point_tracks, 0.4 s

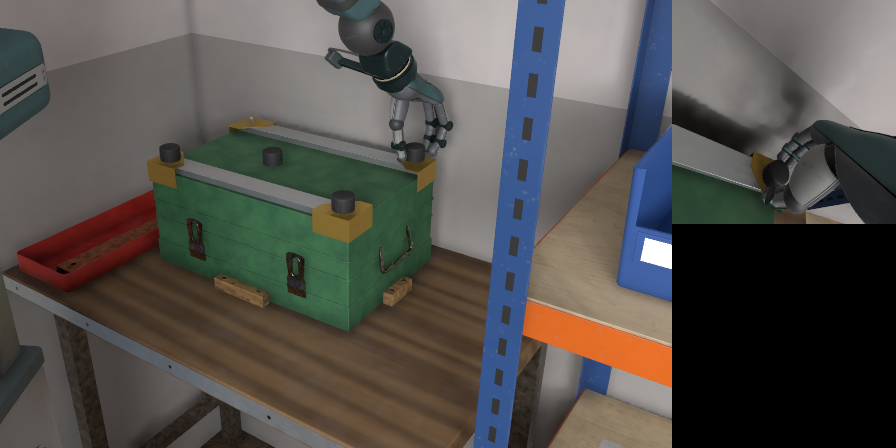R 125 -118 1163, 1 89 46, 81 -28 52, 40, tips 15 19 125, 21 74 125, 4 74 125. Base. Camera 634, -1 -89 -46
0: (418.3, 72.2, 1.109)
1: (400.3, 152.0, 1.148)
2: (429.2, 143.4, 1.179)
3: (0.015, 0.019, 0.125)
4: (0.021, 0.074, 0.125)
5: (0.004, 0.074, 0.125)
base: (0.000, 0.000, 0.000)

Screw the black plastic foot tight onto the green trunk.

0: (431.8, 75.3, 1.096)
1: (415.2, 154.9, 1.139)
2: (439.9, 148.0, 1.164)
3: (0.015, 0.025, 0.125)
4: (0.021, 0.069, 0.125)
5: (0.005, 0.069, 0.125)
